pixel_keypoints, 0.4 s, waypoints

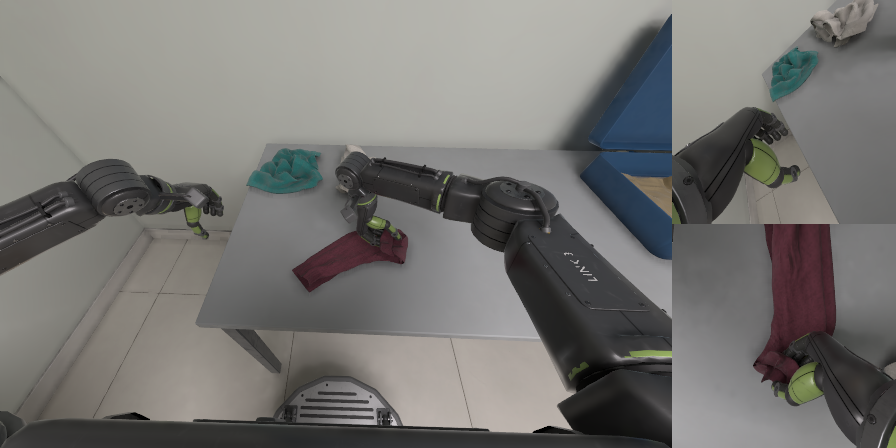R 146 41 646, 83 50 24, -49 45 75, 24, tips 15 28 124, 21 66 125, 4 66 125, -13 67 121, -28 69 109. L -290 -4 566, 0 64 77, -11 76 -64, 51, tips 15 -14 124, 21 -80 125, 4 -80 125, -13 -80 122, -28 -83 110. Base. Head 1 50. Camera 1331, 0 -64 -77

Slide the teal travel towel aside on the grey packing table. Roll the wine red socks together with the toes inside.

R502469471546499467535513477t500499500r500501500l500501500 L351436500367516496382477504t500500500i500501500m500500500r500500500l500500500 B500500500
